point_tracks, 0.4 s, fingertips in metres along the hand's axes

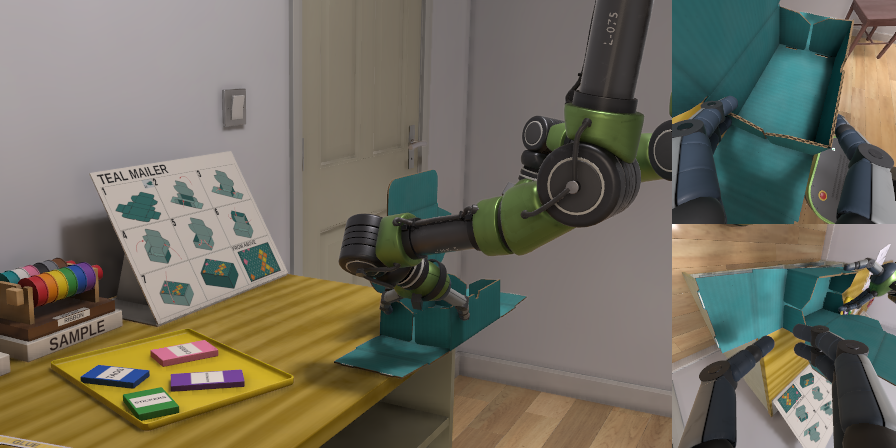R 323 35 1656, -52 77 -36, -25 -54 -80, 21, tips 0 -20 145, 12 18 146, -12 18 146. L 153 140 1405, 18 45 88, 96 12 -26, 105, tips 0 60 147, 12 -58 148, -12 -67 146. Base. Camera 478, 1 -98 -20
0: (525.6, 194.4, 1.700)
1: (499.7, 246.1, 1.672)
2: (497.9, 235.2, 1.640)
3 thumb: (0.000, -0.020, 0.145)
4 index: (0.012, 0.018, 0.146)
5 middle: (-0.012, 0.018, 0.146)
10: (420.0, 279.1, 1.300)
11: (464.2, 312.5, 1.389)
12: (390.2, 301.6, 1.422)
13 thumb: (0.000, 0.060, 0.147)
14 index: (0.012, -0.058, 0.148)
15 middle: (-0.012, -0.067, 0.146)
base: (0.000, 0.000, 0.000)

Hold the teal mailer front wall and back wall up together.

0: (544.6, 213.1, 1.754)
1: (522.8, 261.8, 1.711)
2: (521.3, 249.3, 1.682)
4 index: (0.012, 0.019, 0.146)
5 middle: (-0.012, 0.018, 0.147)
10: (418.5, 282.0, 1.303)
11: (460.5, 313.8, 1.392)
12: (395.2, 306.9, 1.422)
13 thumb: (0.000, 0.052, 0.148)
14 index: (0.012, -0.052, 0.149)
15 middle: (-0.012, -0.053, 0.149)
